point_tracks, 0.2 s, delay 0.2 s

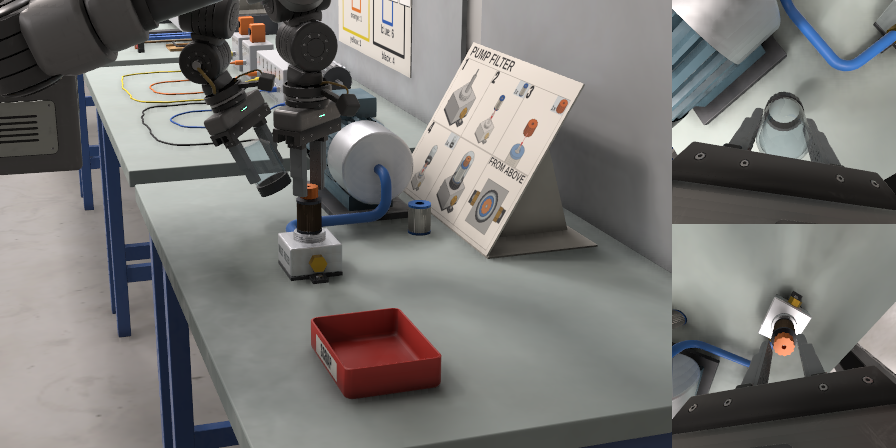R -40 -59 1655, 1 95 32, -53 27 -80, 35. L -122 -97 1909, 45 85 27, -53 50 -69, 57. Base. Camera 596, -1 -95 -31
0: (306.3, 103.7, 1.617)
1: (317.9, 178.9, 1.677)
2: (297.2, 188.0, 1.633)
10: (229.8, 104.1, 1.876)
11: (250.1, 176.7, 1.882)
12: (276.2, 155.8, 1.935)
base: (0.000, 0.000, 0.000)

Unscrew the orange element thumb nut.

0: (307.0, 103.8, 1.618)
1: (326.3, 182.6, 1.660)
2: (289.8, 184.6, 1.651)
10: (229.8, 104.1, 1.876)
11: (251.8, 175.3, 1.885)
12: (274.6, 157.0, 1.932)
